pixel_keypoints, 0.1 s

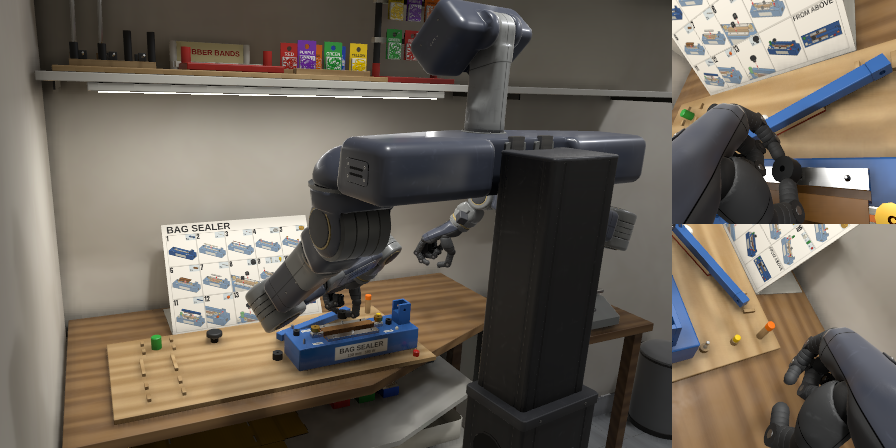R 264 118 1503, -4 97 25, -88 -15 44, 10, tips 17 30 107, 18 65 108, 7 44 74, -10 40 66, -22 39 60. L 13 229 1370, -3 97 25, 82 16 -55, 11, tips 18 -29 107, 18 -64 108, 7 -45 62, -10 -42 56, -22 -42 51. Base. Camera 657, 3 -97 -25

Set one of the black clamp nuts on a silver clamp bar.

R599499500603565499589562501t500499500i500500500m500500500r500500500l500500500 L506569501507639503501636498t500494497i501509496m500501501r500500500l501500500 B500500500
